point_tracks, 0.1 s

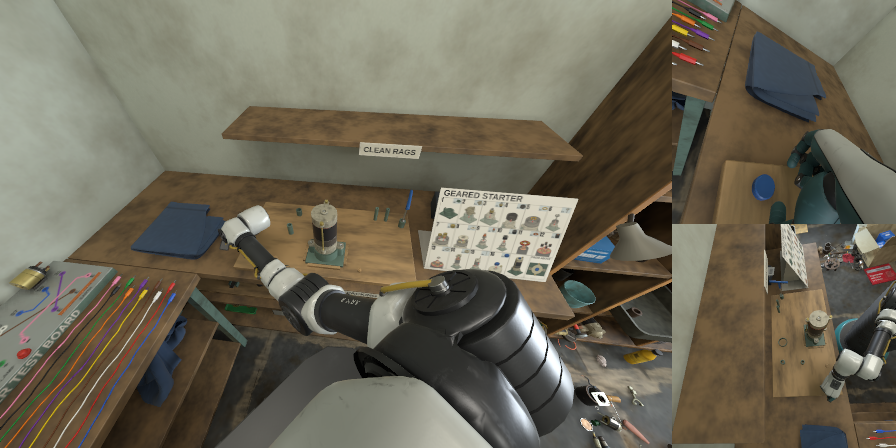R -330 88 827, 0 68 73, -82 -41 39, 26, tips 16 18 107, 16 76 108, 6 43 74, -10 40 66, -21 39 60. Base. Head -43 47. Camera 728, 0 -68 -73
0: (234.8, 224.8, 0.739)
1: (249.9, 249.6, 0.818)
2: (241.5, 243.9, 0.836)
3: (0.016, 0.018, 0.107)
4: (0.016, 0.076, 0.108)
5: (0.006, 0.043, 0.074)
6: (-0.010, 0.040, 0.066)
7: (-0.021, 0.039, 0.060)
base: (0.000, 0.000, 0.000)
head: (-0.749, 0.820)

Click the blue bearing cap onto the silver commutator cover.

0: (233.4, 227.5, 0.741)
1: (248.4, 251.8, 0.820)
2: (240.2, 246.1, 0.838)
3: (0.016, 0.019, 0.107)
4: (0.016, 0.075, 0.108)
7: (-0.021, 0.039, 0.059)
